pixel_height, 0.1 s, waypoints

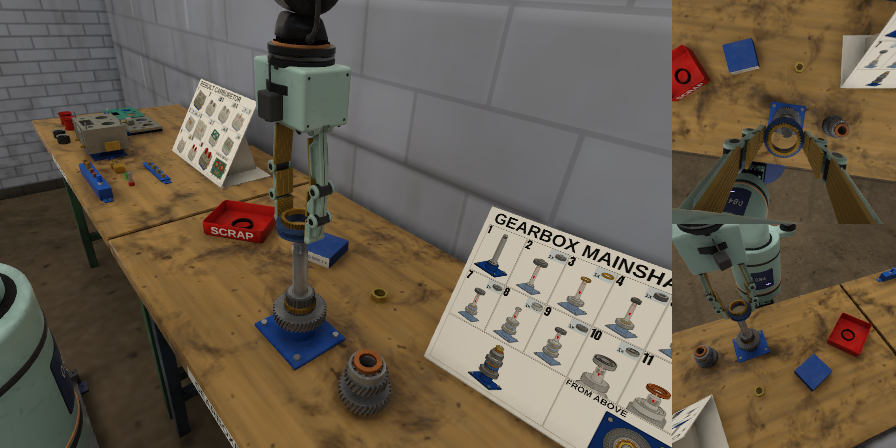R -44 321 580, -1 100 2, 64 2 -76, 73. Camera 578, 3 50 87, 100 -5 0

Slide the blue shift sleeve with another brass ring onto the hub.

R300219253498500499491
